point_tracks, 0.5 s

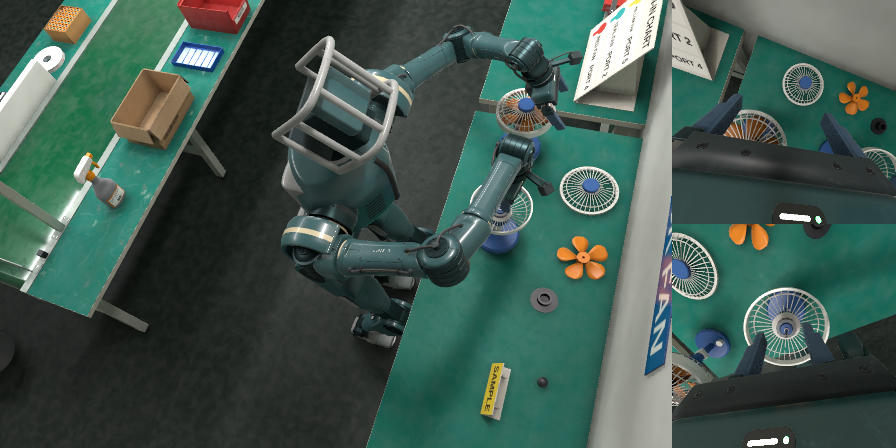R 432 -63 1326, 23 45 86, -52 80 -28, 51. L 574 -299 1372, 65 44 62, -23 89 -39, 110. Base. Camera 1463, -20 -44 -88
0: (513.0, 171.4, 1.223)
1: (516.7, 186.1, 1.336)
2: (504.2, 208.9, 1.316)
10: (540.8, 76.9, 1.298)
11: (558.5, 126.4, 1.347)
12: (562.0, 85.2, 1.398)
base: (0.000, 0.000, 0.000)

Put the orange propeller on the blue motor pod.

0: (544.2, 182.8, 1.175)
1: (548.5, 196.2, 1.285)
2: (546.4, 221.6, 1.259)
10: (540.9, 76.9, 1.298)
11: (558.6, 126.5, 1.347)
12: (562.0, 85.3, 1.398)
